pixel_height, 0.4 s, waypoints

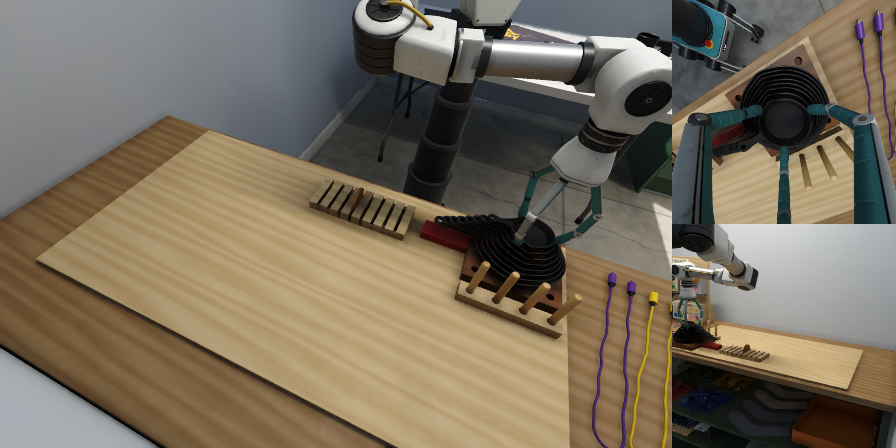R 416 479 447, 0 100 0, 9 0 -100, 77, tips 0 -43 199, 39 24 200, -40 23 200. Base. Camera 596, 4 73 68, 100 -6 0

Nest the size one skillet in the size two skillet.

R536224131499499501506t500497500i503501500m497502500 B500499500
